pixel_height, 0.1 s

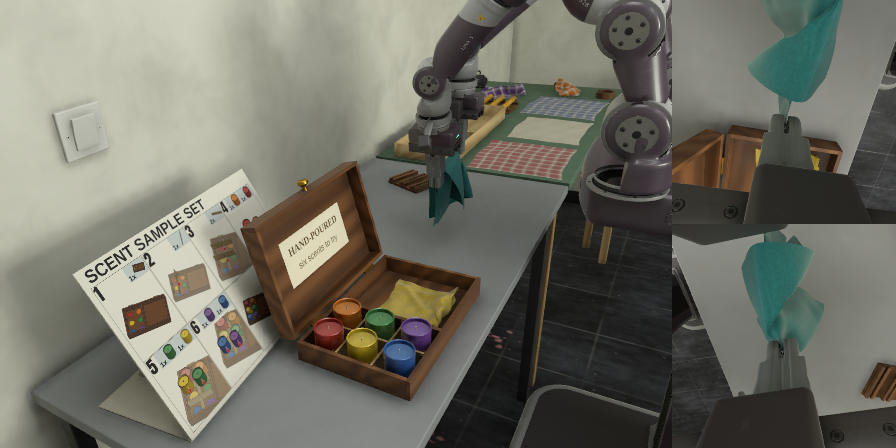R 249 421 1190, 0 100 -1, -86 1 51, 3. L 185 454 1087, 8 99 13, 85 0 -52, 2. Base. Camera 650, -3 45 89, 100 6 0

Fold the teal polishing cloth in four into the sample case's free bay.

R449152214500500501498 L427175205491500506499 B500500500
